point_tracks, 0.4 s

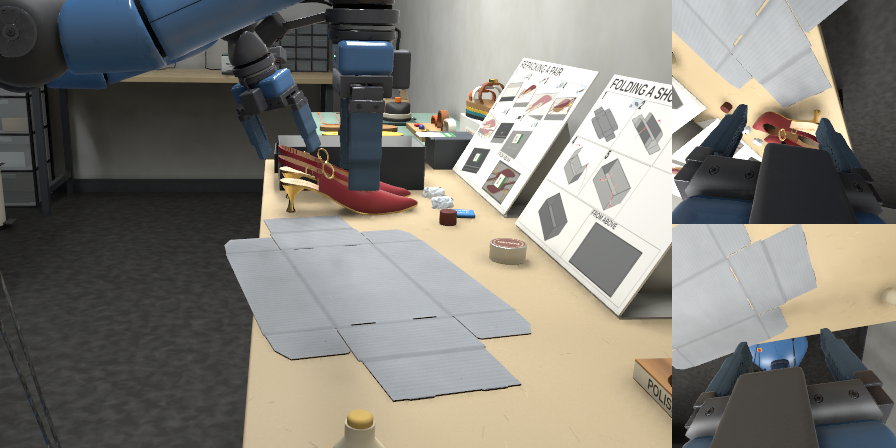R 22 -57 753, -2 96 27, 7 27 -96, 94. L -80 -130 1256, 35 85 39, -81 6 59, 94. Camera 1158, 2 -96 -27
0: (360.7, 42.0, 0.720)
1: (352.1, 155.0, 0.808)
2: (363.7, 177.7, 0.698)
10: (258.7, 78.3, 1.209)
11: (261.1, 149.2, 1.289)
12: (313.8, 140.7, 1.222)

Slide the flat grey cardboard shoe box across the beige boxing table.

0: (358.9, 82.6, 0.730)
1: (350.7, 189.9, 0.818)
2: (362.0, 217.6, 0.708)
10: (259.1, 102.3, 1.220)
11: (261.5, 171.2, 1.300)
12: (313.8, 163.9, 1.233)
